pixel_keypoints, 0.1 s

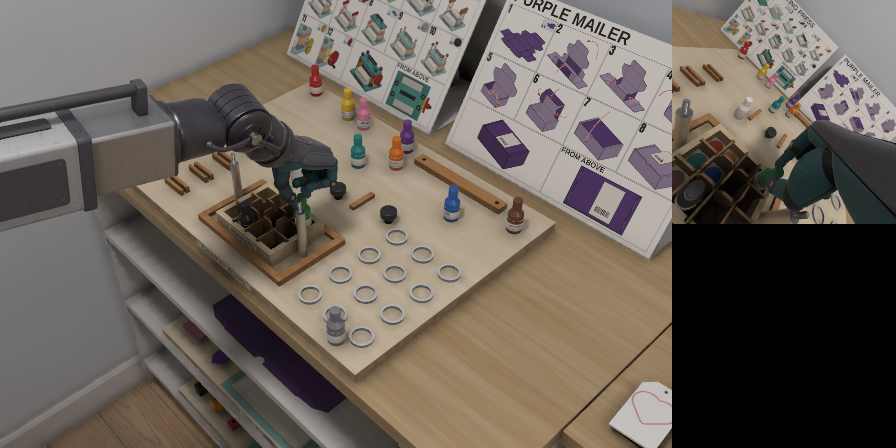R -49 -42 1194, 4 77 64, 69 -49 54, 0, tips 22 35 122, 21 60 122, 5 29 74, -9 31 82, -18 33 72. Base. Camera 868, -3 -74 -67

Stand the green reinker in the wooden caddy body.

R461371509t501507498i500493498m500500501r500500500l500500500 B500500500
